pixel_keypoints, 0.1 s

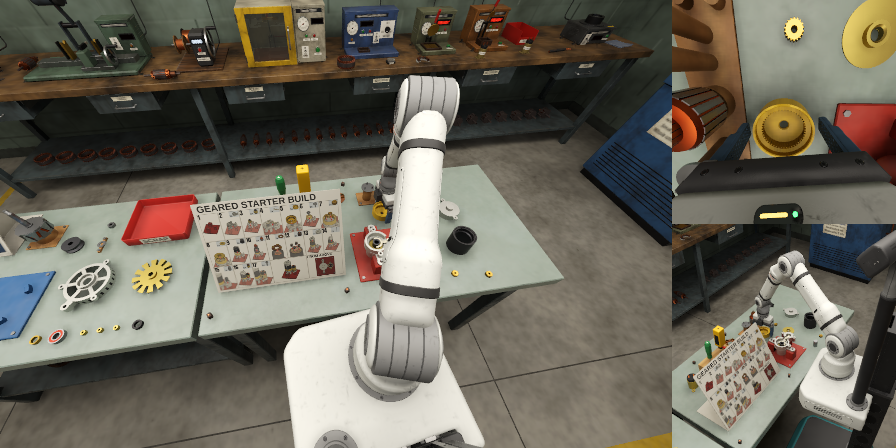R 187 -54 988, 0 60 80, 25 78 -58, 98. Base. Head -15 53. Camera 782, 0 -60 -80

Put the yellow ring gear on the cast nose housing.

R550446500542467489549489512 B500500500 E500500
